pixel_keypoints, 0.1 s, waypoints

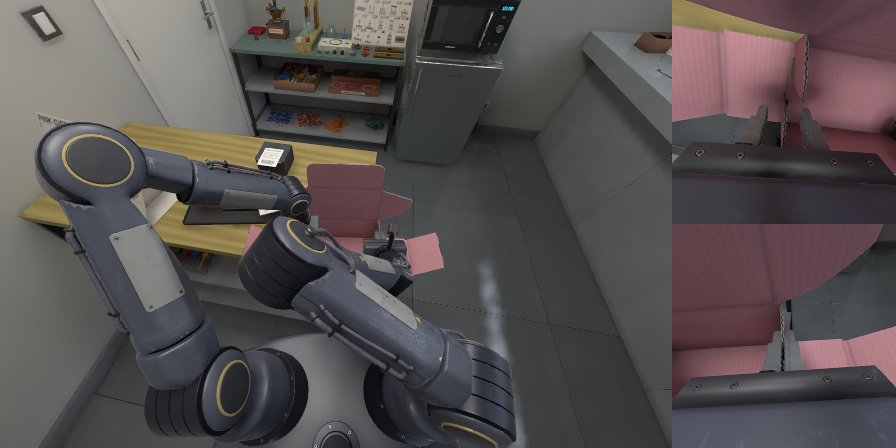R 130 35 761, 2 -39 92, 100 2 -1, 2. L -96 61 734, 0 55 84, 100 -3 2, 40. Base. Head 0 54. Camera 717, 0 -58 -81

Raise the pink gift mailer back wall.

R547545503539516503543516503 L462500503476529508457530508 B500500500 E500499
